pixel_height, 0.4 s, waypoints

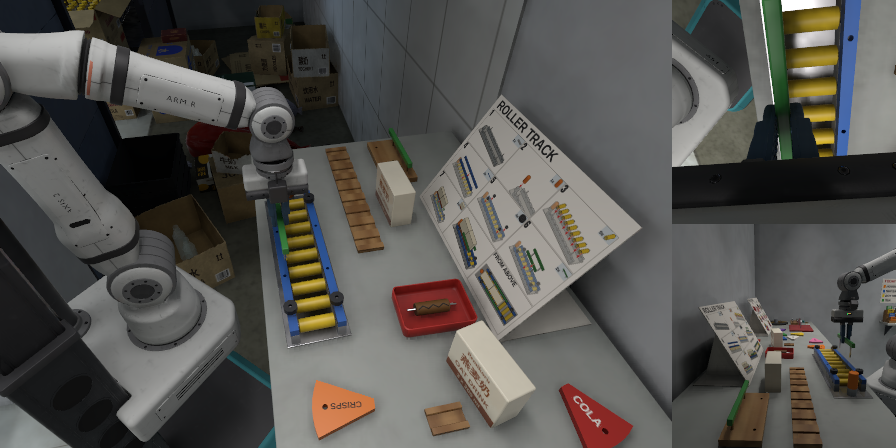R -115 550 591, -3 100 0, 98 3 22, 11. Base. Camera 683, -1 69 72, 100 1 0

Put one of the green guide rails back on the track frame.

R276230111499500500490 B500500500
